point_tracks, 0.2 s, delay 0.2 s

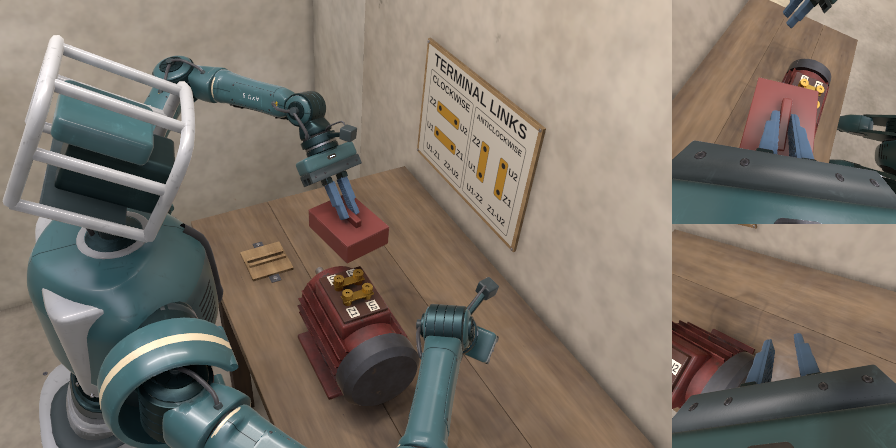R 223 200 1108, 32 26 91, 86 33 -39, 29. L 23 -25 1237, 38 92 7, -82 38 -43, 14. Base. Camera 1074, 0 -76 -65
0: (455.5, 332.8, 0.999)
1: (452.6, 334.7, 1.118)
2: (479.4, 346.2, 1.099)
10: (322.6, 151.3, 1.228)
11: (339.8, 213.2, 1.229)
12: (354.1, 206.7, 1.244)
base: (0.000, 0.000, 0.000)

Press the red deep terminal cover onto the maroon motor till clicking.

0: (455.5, 332.9, 0.998)
1: (452.6, 334.9, 1.117)
2: (479.4, 346.3, 1.098)
10: (318.2, 158.7, 1.212)
11: (332.0, 221.9, 1.211)
12: (341.7, 218.9, 1.218)
